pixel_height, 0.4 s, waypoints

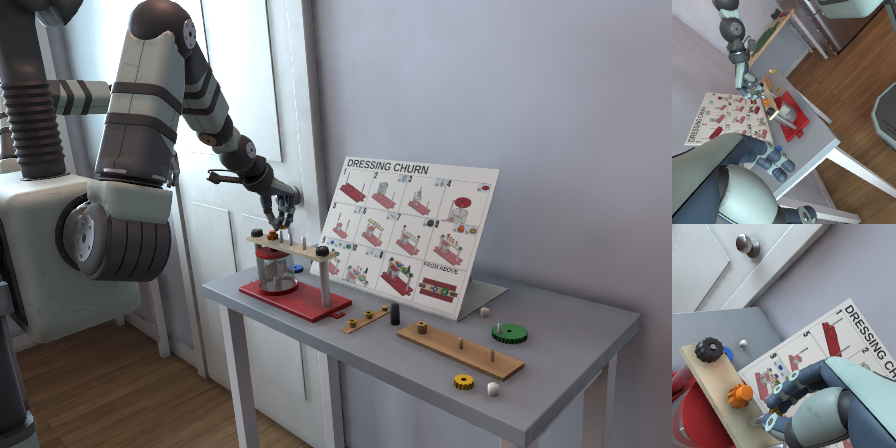R -142 303 1091, 3 100 4, 59 -5 81, 6, tips 13 31 104, 19 46 104, 6 53 106, -8 36 46. L -456 239 1341, 0 100 1, -80 0 60, 35, tips 13 -15 104, 20 -63 105, 5 -63 105, -8 -34 56. Base. Camera 469, -2 27 96, 100 7 0

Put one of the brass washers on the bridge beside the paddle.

R277225163500500500494t497509496i500501500m499489495r500499500 L164181229500500500499t500500501i500500500m500500500r500500500
